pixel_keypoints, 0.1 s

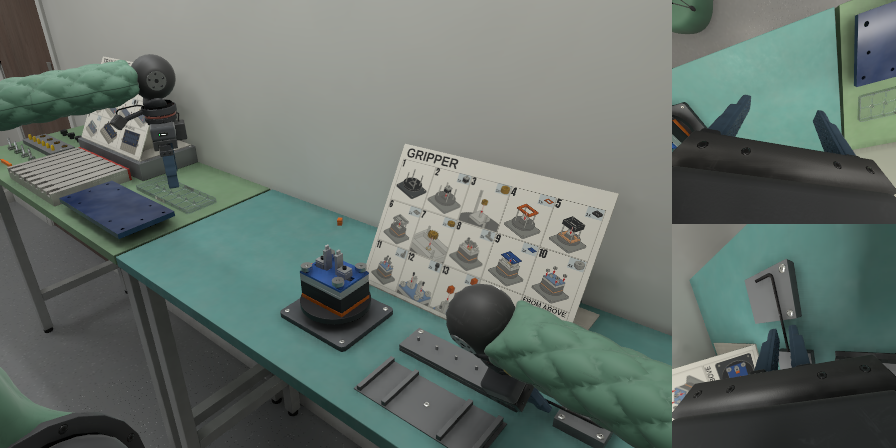R 307 253 786, 59 64 50, -55 77 -34, 15. L -356 -108 1169, 5 89 46, -29 -43 86, 88. Camera 1487, -5 -89 -46

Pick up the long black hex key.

R676699507715745507705776507 L326344500
